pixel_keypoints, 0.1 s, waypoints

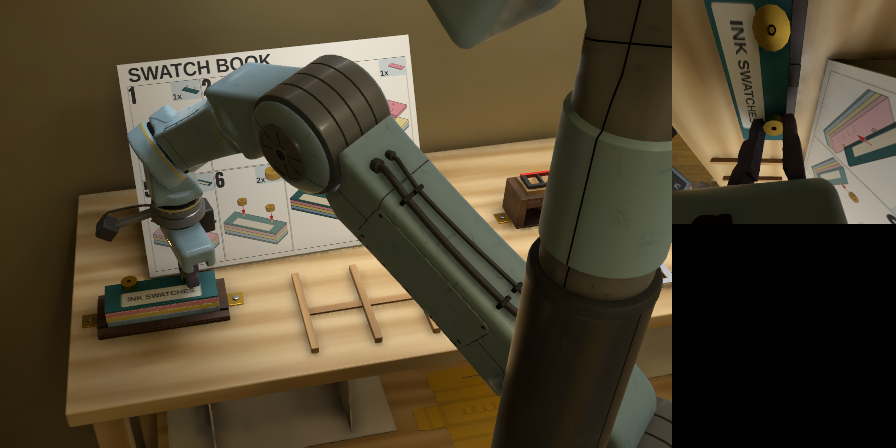R -205 58 1080, -1 79 62, -46 -55 70, 21. Base. Camera 763, 0 -79 -62

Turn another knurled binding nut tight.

R342456500353572503351551498 B500499500
